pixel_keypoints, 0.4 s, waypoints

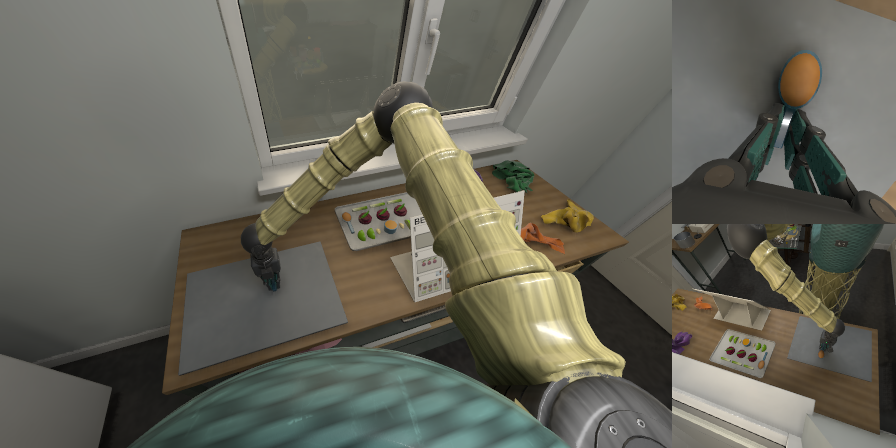R -217 196 882, 1 67 74, 97 -20 17, 14. Base. Head -15 48. Camera 819, 0 -67 -74

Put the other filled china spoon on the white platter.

R427547477432579481438576479 B500500500
